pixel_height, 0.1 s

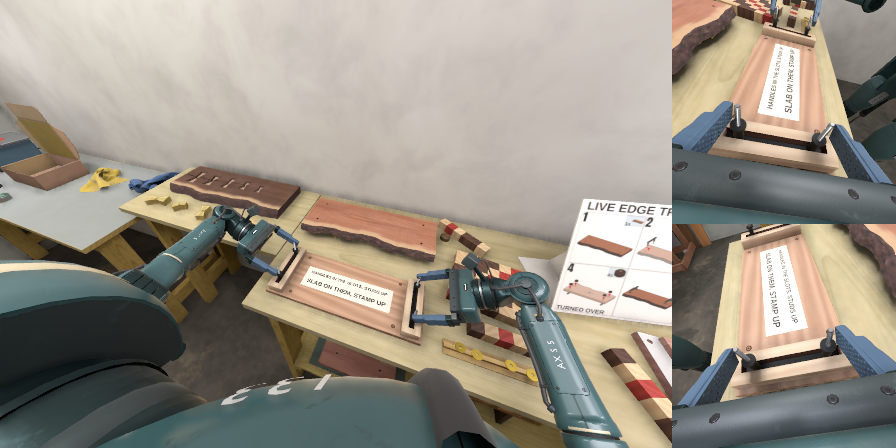R 209 500 298, -78 56 28, 34 0 94, 110. L -149 501 430, 85 41 -33, -36 -1 -93, 110. Base. Camera 575, 0 66 75, 100 0 0

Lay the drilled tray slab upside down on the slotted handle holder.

R420295076500500500500 L284255074500500500500 B500500500
